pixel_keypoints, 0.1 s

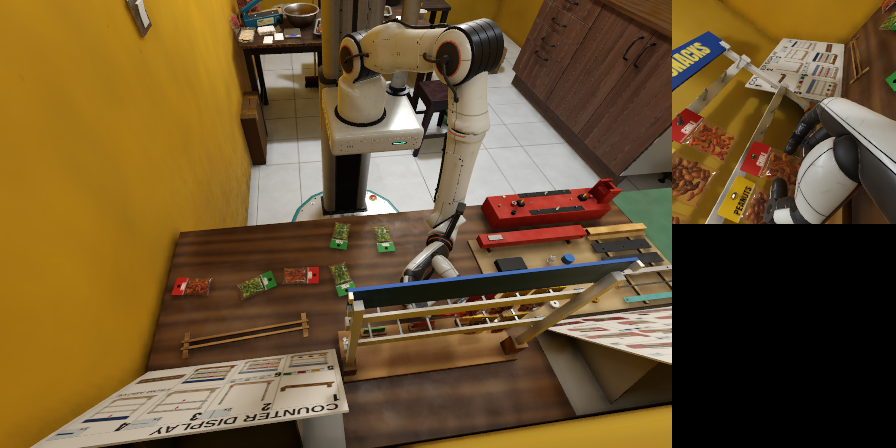R 235 197 642, 24 74 -63, -97 22 -11, 24, tips 23 34 155, 24 96 157, 9 63 90, -14 60 80, -31 59 73. Base. Camera 743, 1 -61 -79

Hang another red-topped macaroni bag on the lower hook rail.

R587574488617643485605649488t501507498i501494499m500500500r500500500l501500500 B500500500
